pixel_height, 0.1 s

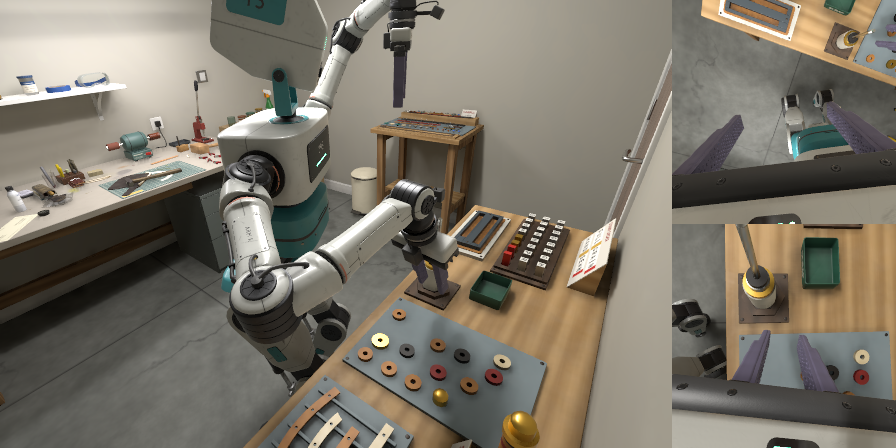R 191 500 604, 28 93 25, 66 0 -75, 42. L 165 165 980, 0 100 0, -22 0 -98, 128. Base. Camera 604, -3 49 87, 100 5 0

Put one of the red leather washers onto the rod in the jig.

R434300092500507500500 L399097439500500500500 B500500500
